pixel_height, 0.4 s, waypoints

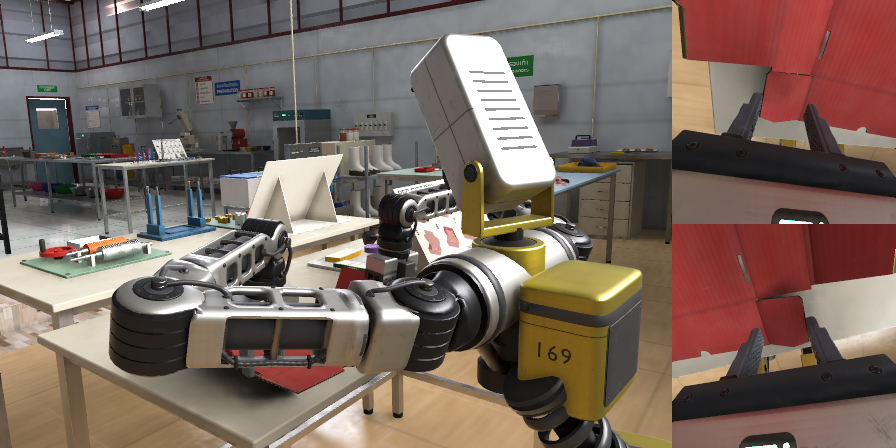R 92 374 1066, -11 99 5, 69 4 72, 53. L -129 373 835, -7 99 11, 69 -4 72, 52. Base. Camera 432, -1 18 98, 100 3 0

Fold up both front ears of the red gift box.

R386310056497500503497 L264362057503500497497 B500500500
